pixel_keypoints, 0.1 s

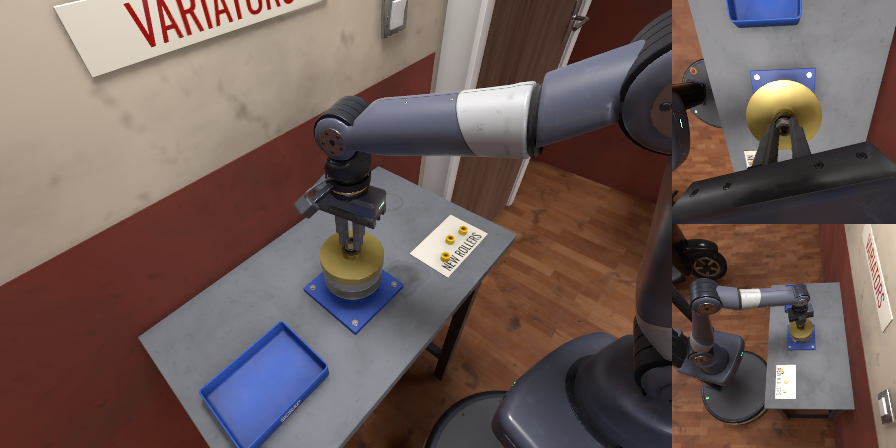R 27 28 639, 6 71 71, -86 -32 39, 18. Camera 631, -6 -70 -71

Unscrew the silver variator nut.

R513445500519521511509522489
